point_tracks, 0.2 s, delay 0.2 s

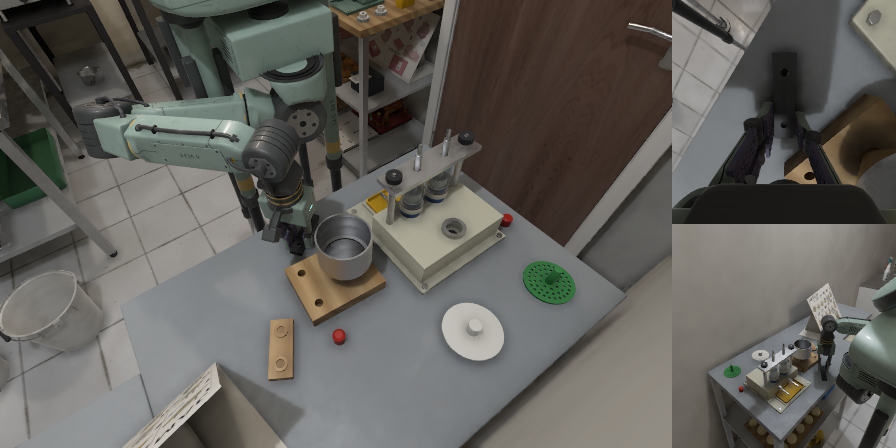R -74 30 732, 8 56 83, 95 21 -24, 25. Base. Camera 609, -6 -62 -78
0: (287.2, 201.9, 0.632)
1: (288.2, 235.3, 0.737)
2: (308.9, 240.3, 0.726)
base: (0.000, 0.000, 0.000)

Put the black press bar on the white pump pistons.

0: (309.3, 173.7, 0.607)
1: (313.6, 210.3, 0.713)
2: (323.5, 213.0, 0.708)
